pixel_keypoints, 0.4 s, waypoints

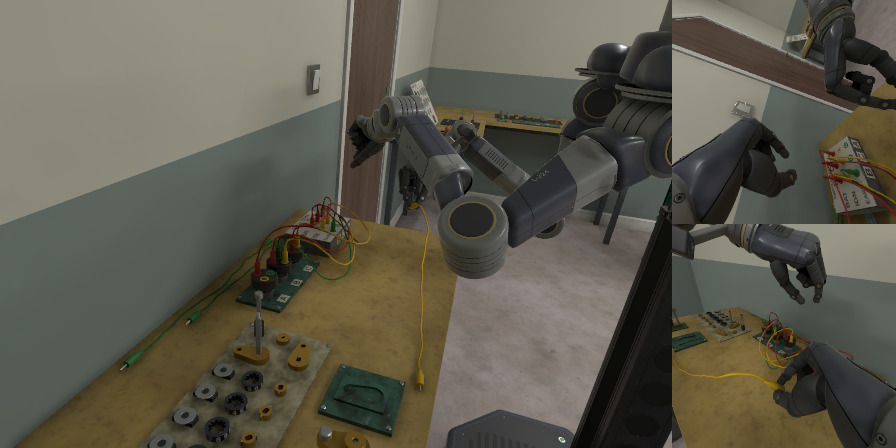R 188 -53 1082, -15 97 -19, -97 -19 -18, 0, tips 14 36 124, 17 57 125, 7 45 63, -10 42 56, -22 41 51. L 48 -152 1026, -52 56 64, -19 66 -73, 9, tips 15 -30 125, 16 -63 126, 7 -44 74, -10 -40 66, -21 -39 60. Base. Camera 1333, 6 -91 -40

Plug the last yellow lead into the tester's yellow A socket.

R557391536560453512552450510t502511497i501490496m500500500r500500500l501500500 L552348536521405537523397531t499500500i500500500m500500500l500500500 B500500500
